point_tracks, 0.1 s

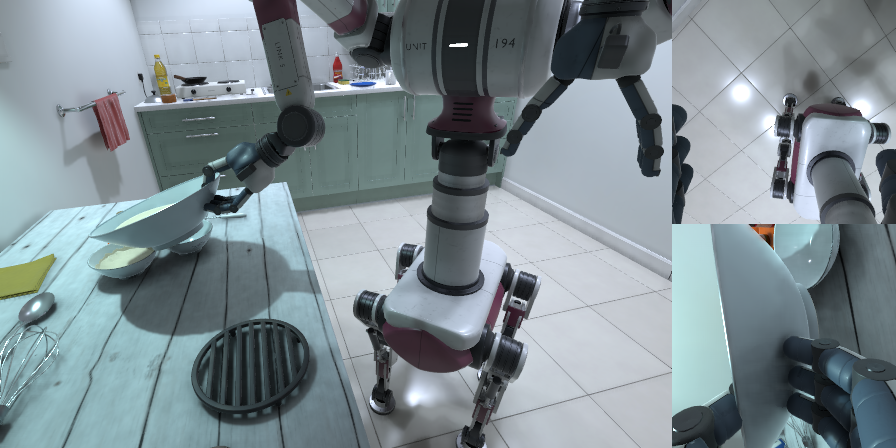R -246 -53 709, -80 51 33, 60 74 31, 4, tips 0 -11 144, 23 9 146, 0 10 146, -23 8 146. L 301 -93 449, 5 89 45, -85 -21 49, 126, tips 0 76 145, 23 -74 147, 0 -74 147, -23 -74 147. Camera 1210, -5 -89 -45
0: (254.9, 162.3, 0.669)
1: (207.1, 191.8, 0.705)
2: (215.6, 201.0, 0.713)
3: (0.000, -0.011, 0.144)
4: (0.023, 0.009, 0.146)
5: (0.000, 0.010, 0.146)
6: (-0.023, 0.008, 0.146)
10: (602.3, 42.9, 0.394)
11: (511.0, 143.9, 0.485)
12: (648.3, 156.1, 0.413)
13: (0.000, 0.076, 0.145)
14: (0.023, -0.074, 0.147)
15: (0.000, -0.074, 0.147)
16: (-0.023, -0.074, 0.147)

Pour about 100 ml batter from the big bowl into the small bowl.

0: (255.4, 160.3, 0.669)
1: (207.3, 189.3, 0.704)
2: (214.2, 197.1, 0.711)
3: (0.000, 0.012, 0.131)
4: (0.023, -0.006, 0.140)
5: (0.000, -0.006, 0.139)
6: (-0.023, -0.006, 0.140)
10: (603.2, 42.7, 0.395)
11: (511.8, 143.6, 0.485)
12: (649.0, 155.9, 0.414)
